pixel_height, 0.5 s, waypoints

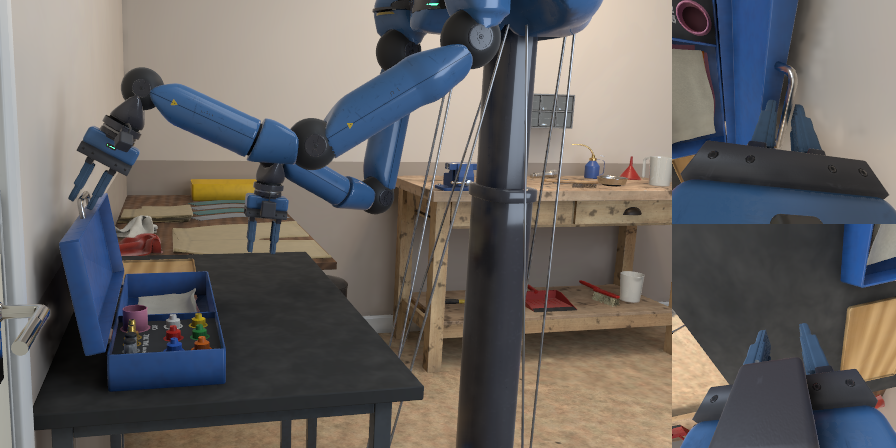R -165 349 1584, -10 99 -2, -97 -10 -23, 42. L -448 189 1227, -47 88 -12, -85 -48 -21, 23. Base. Camera 455, 1 18 98, 100 -3 0

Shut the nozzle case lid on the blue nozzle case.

L083197266500500500493
